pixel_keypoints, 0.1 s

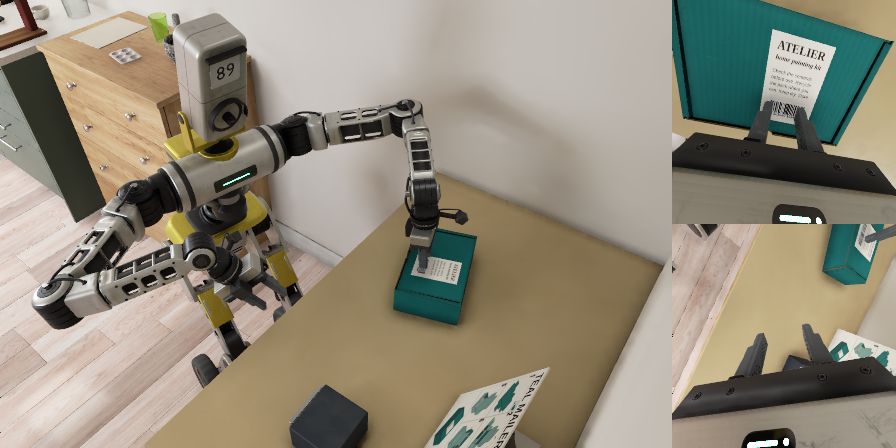R -142 162 1185, 60 52 60, 78 -53 -32, 50. L 224 85 1349, 11 75 65, -33 65 -69, 32. Base. Camera 1082, -3 -74 -68

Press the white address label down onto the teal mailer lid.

R396570500424620500447596500 L581501510579564510584543510 B500500500
